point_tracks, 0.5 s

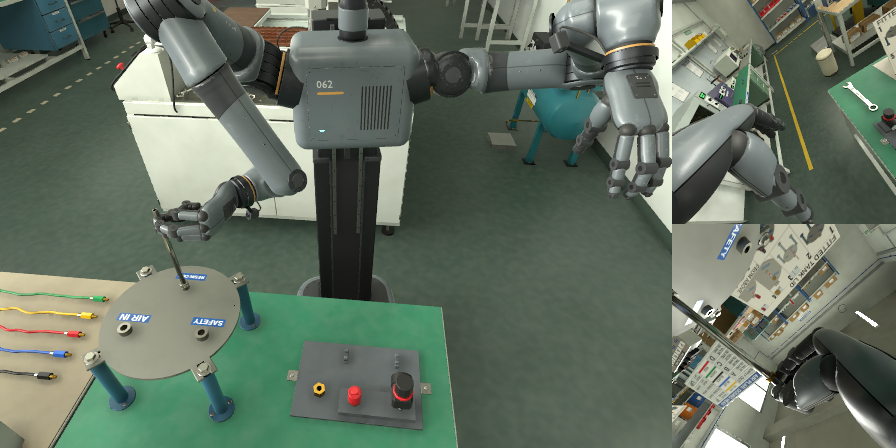R -313 -3 717, -99 4 -15, 14 66 -74, 4, tips 17 36 123, 24 56 125, 6 56 124, -14 43 56. L 402 -87 602, 1 76 65, -5 -65 76, 96, tips 17 13 122, 29 -106 123, 6 -107 125, -18 -107 121. Base. Camera 802, -1 -76 -65
0: (230.5, 218.7, 0.735)
1: (163.7, 217.1, 0.726)
2: (161.3, 225.6, 0.709)
3: (0.017, 0.036, 0.123)
4: (0.024, 0.056, 0.125)
5: (0.006, 0.056, 0.124)
6: (-0.014, 0.043, 0.056)
10: (638.1, 88.3, 0.523)
11: (579.5, 146.2, 0.646)
12: (622.2, 187.9, 0.558)
13: (0.017, 0.013, 0.122)
14: (0.029, -0.106, 0.123)
15: (0.006, -0.107, 0.125)
16: (-0.018, -0.107, 0.121)
base: (0.000, 0.000, 0.000)

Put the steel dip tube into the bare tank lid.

0: (233.0, 228.0, 0.752)
1: (167.6, 227.3, 0.742)
2: (165.7, 234.6, 0.727)
3: (0.021, 0.063, 0.112)
4: (0.023, 0.040, 0.118)
5: (0.006, 0.044, 0.118)
6: (-0.013, 0.043, 0.056)
10: (638.0, 88.1, 0.523)
11: (579.4, 146.1, 0.646)
12: (622.1, 187.7, 0.558)
